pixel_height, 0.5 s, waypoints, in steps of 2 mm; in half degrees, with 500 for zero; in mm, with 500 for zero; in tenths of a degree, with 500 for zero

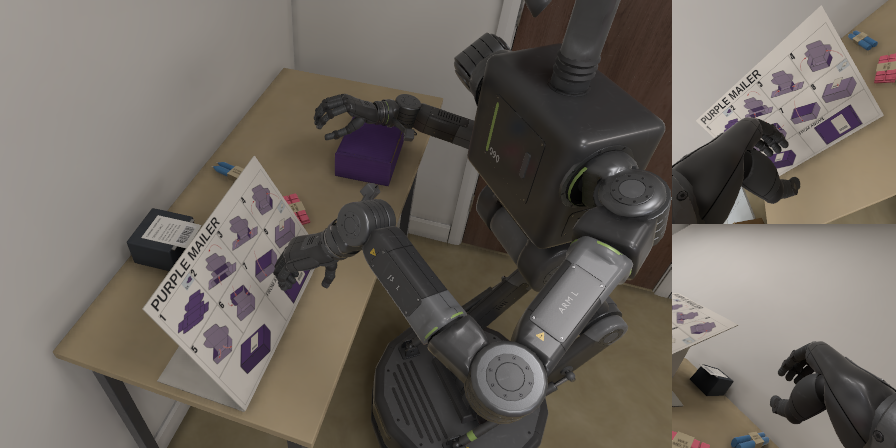R -20 797 1108, -84 47 -27, -45 -88 -14, 31, tips 15 24 124, 21 69 125, 4 70 125, -13 71 121, -27 72 109. L -42 796 639, 0 100 0, 95 0 -30, 47, tips 15 -16 124, 21 -78 126, 4 -77 125, -12 -79 122, -27 -80 109. Base. Camera 1769, 1 71 70, 100 -1 0

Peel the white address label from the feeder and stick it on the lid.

R325129486500500500501t500500500i500500500m500499500r500500500l500500500 L309277486500500500499t499500500i500500500m500500500r500500500l500500499 B545542584
